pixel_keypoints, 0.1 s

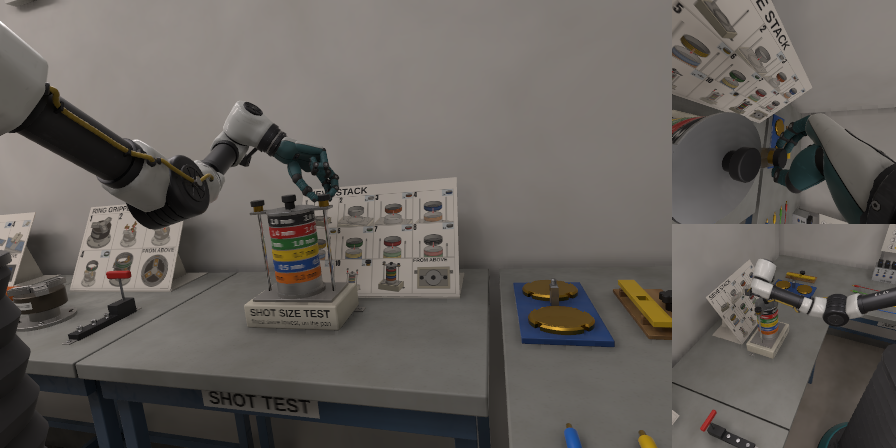R -30 -62 936, 44 85 -30, 78 -19 60, 27, tips 13 25 124, 24 67 125, 7 67 124, -10 43 56, -22 41 51. Base. Camera 367, -11 -98 -17

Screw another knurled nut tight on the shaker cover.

R454390482476459486492453510t501492500i500508500m500509501r500499502l501498503 B500500500
